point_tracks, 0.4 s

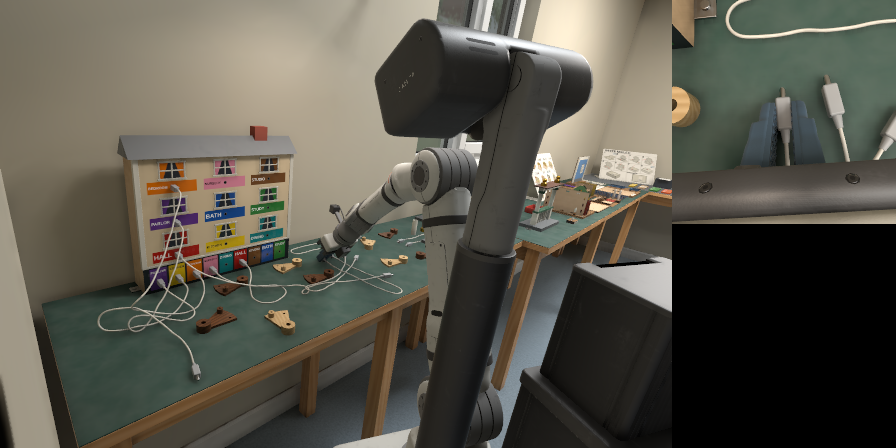R -41 103 1148, -49 53 70, 75 -16 64, 11. Base. Camera 1246, 9 -94 -32
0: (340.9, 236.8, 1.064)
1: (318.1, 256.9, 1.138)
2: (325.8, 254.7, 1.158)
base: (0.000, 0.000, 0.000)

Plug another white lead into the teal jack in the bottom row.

0: (341.7, 232.5, 1.052)
1: (320.1, 252.7, 1.129)
2: (325.0, 251.3, 1.142)
